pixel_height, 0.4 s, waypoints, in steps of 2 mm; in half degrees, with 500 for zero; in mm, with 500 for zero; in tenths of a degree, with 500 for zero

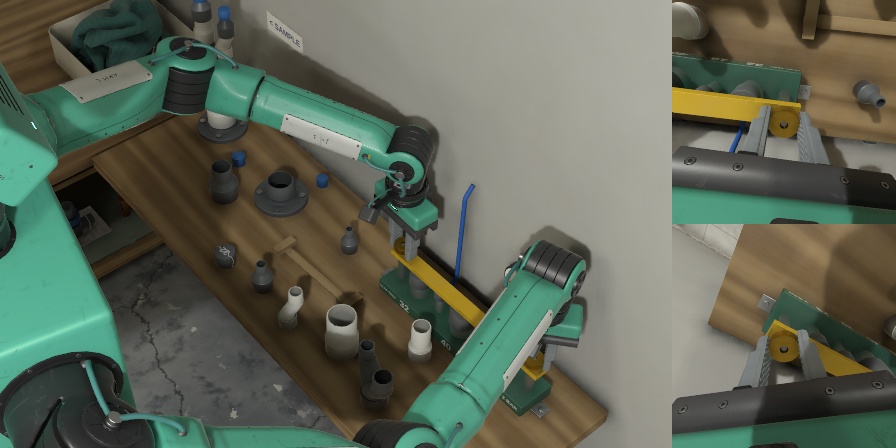R 289 1326 965, 0 100 0, -98 0 20, 29. L 99 1326 1203, 0 100 -1, -59 1 81, 29. Base. Camera 2190, -1 73 69, 100 1 0

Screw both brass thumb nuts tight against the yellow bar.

R534358432501535500471 L402244432500534499471 B500500500
